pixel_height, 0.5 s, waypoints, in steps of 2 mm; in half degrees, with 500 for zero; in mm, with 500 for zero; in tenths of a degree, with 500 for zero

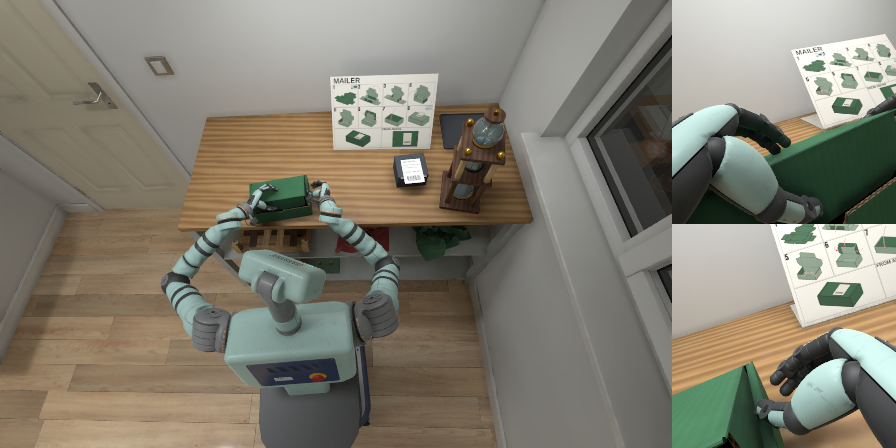R -179 1071 730, -74 49 46, 53 1 85, 17, tips 16 24 104, 18 55 105, 3 54 106. L -314 1046 672, 66 69 29, -4 41 -91, 55, tips 13 -7 104, 18 -73 105, 4 -75 105. Base. Camera 2001, -7 88 47, 100 8 0

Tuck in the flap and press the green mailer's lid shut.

R311188462500500499502t479498497i500501500m500500500 L274199475500500500502t495502500i500496500m499501500 B500500500
